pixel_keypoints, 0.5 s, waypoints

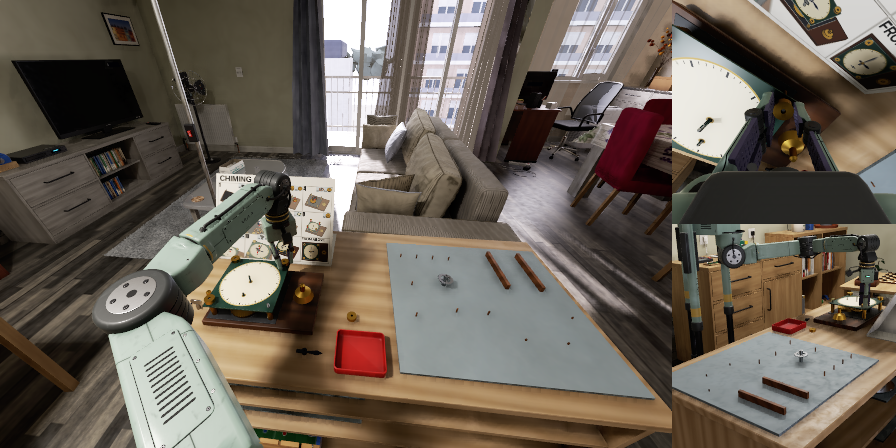R -158 107 759, 0 83 56, 89 -25 38, 24. Base. Camera 606, 0 -83 -56

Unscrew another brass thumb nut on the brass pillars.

R443502500447556492448545508 B500500500
